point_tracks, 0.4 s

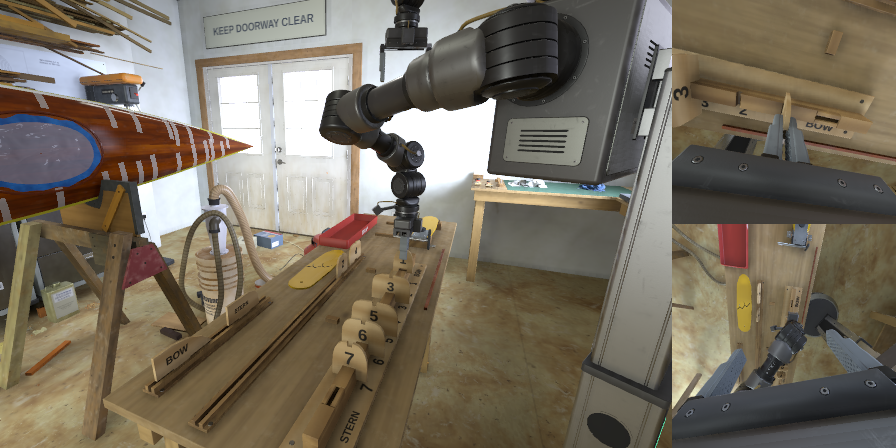R 194 -420 933, 0 96 27, 100 1 -4, 110. L 201 91 969, 0 96 27, 39 -25 88, 6. Base. Camera 455, 0 -96 -28
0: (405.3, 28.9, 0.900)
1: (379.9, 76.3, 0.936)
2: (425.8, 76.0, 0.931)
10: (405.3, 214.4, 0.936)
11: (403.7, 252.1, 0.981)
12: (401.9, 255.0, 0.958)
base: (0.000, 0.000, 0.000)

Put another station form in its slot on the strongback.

0: (405.2, 28.9, 0.900)
1: (379.9, 76.3, 0.936)
2: (425.7, 76.0, 0.930)
10: (404.9, 218.2, 0.940)
11: (403.2, 256.0, 0.981)
12: (401.8, 258.3, 0.964)
